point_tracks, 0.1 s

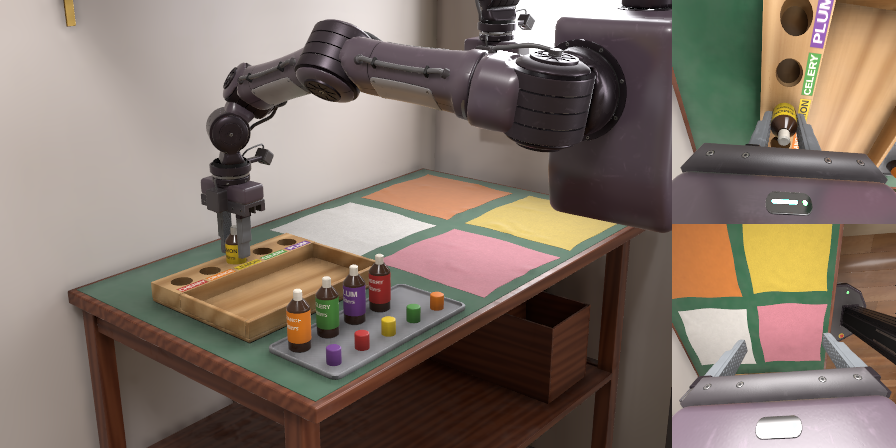R 290 -215 1627, 2 95 32, 75 20 -63, 110. L -174 41 1539, 2 95 32, 75 20 -63, 33. Base. Camera 598, -3 -94 -33
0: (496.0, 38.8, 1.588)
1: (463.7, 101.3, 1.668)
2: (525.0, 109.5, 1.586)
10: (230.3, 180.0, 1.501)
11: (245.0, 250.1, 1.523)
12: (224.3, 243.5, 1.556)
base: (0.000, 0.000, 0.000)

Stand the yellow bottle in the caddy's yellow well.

0: (495.8, 38.9, 1.589)
1: (463.6, 101.4, 1.669)
2: (524.9, 109.6, 1.586)
10: (230.7, 180.4, 1.501)
11: (249.9, 251.8, 1.516)
12: (220.9, 242.5, 1.564)
